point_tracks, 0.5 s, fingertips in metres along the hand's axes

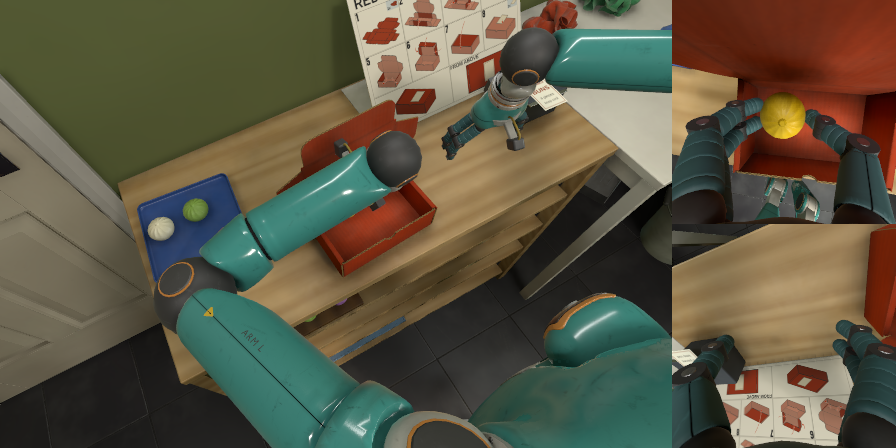R 278 -162 760, 8 27 96, -96 29 0, 112, tips 0 -65 146, 12 64 147, -12 64 146. L 19 -40 742, -24 19 95, 83 -47 30, 44, tips 0 31 145, 12 -30 146, -12 -31 146. Base. Camera 1531, -5 -48 -88
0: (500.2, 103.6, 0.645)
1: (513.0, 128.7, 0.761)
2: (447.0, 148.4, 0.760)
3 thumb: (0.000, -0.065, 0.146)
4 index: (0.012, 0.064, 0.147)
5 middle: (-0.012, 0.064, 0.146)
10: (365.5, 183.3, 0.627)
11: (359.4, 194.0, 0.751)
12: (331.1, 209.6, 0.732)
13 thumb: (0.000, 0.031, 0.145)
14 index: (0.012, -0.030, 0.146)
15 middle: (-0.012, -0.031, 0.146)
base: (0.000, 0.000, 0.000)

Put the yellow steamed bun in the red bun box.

0: (500.2, 103.5, 0.645)
1: (513.0, 128.5, 0.760)
2: (446.9, 148.3, 0.760)
10: (364.9, 202.9, 0.695)
11: (356.5, 210.9, 0.816)
12: (336.5, 222.3, 0.802)
13 thumb: (0.000, 0.026, 0.145)
14 index: (0.012, -0.026, 0.146)
15 middle: (-0.012, -0.027, 0.146)
